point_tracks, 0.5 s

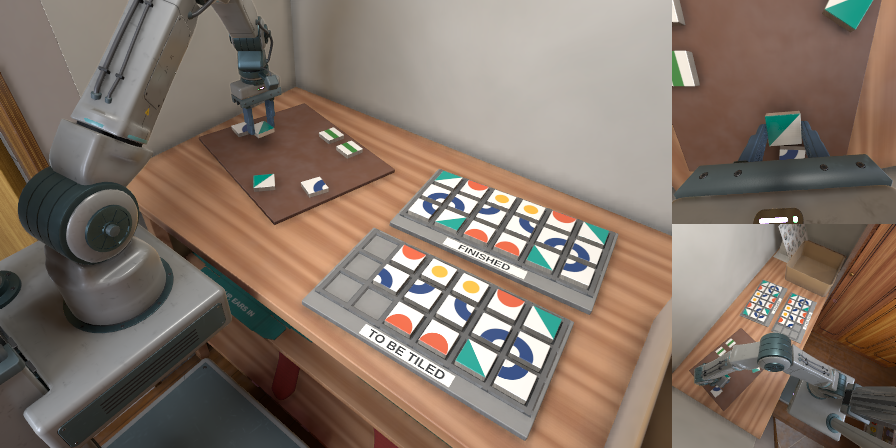R -188 -247 1129, 1 74 67, -77 43 -47, 47. Base. Camera 1456, 0 -74 -67
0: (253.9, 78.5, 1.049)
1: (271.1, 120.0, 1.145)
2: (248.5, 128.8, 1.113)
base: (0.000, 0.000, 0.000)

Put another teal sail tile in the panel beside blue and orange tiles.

0: (271.2, 94.6, 0.957)
1: (288.0, 140.6, 1.046)
2: (264.4, 146.0, 1.029)
